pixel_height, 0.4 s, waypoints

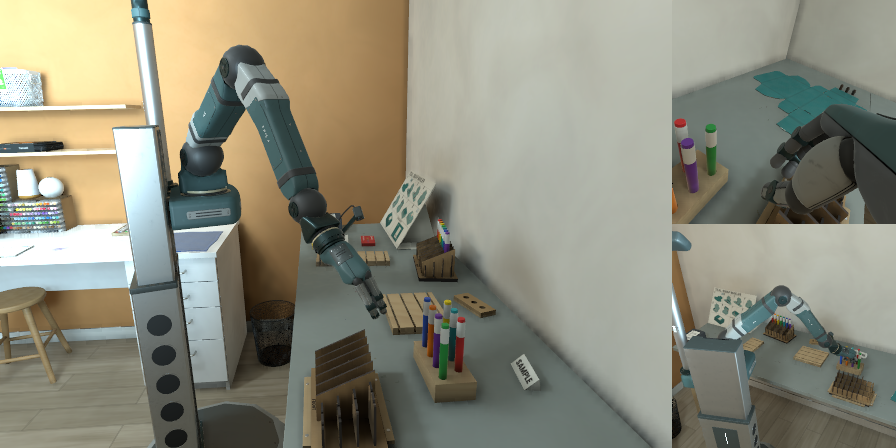R 68 351 715, 45 89 5, 20 -5 -98, 16, tips 15 31 125, 21 62 126, 4 62 125. Base. Camera 534, -1 26 97, 100 2 0

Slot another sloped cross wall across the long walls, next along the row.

R384274183500474502499t500500500i500500500m500499500
